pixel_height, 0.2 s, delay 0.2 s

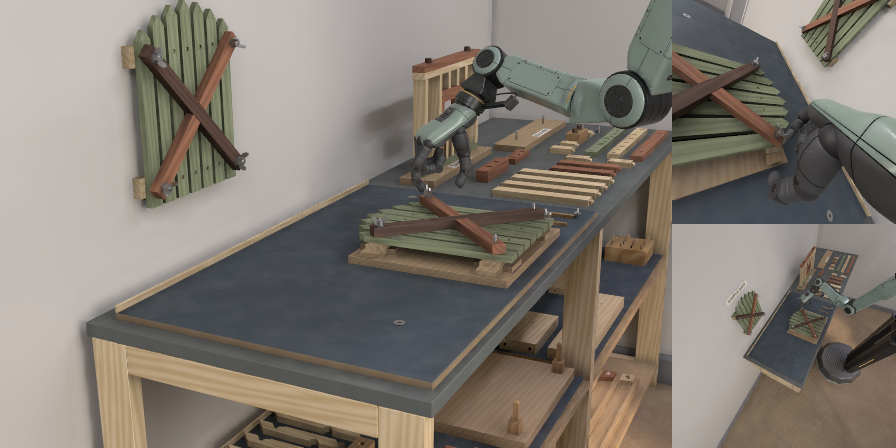R 206 489 1847, 0 100 0, -95 0 -32, 41, tips 20 16 140, 20 100 142, 8 52 90, -14 49 79. Base. Camera 580, -1 29 96, 100 2 0

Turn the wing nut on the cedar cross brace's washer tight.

R454185091500485500499t500500500i499496499m500500499r500500500 B500500500
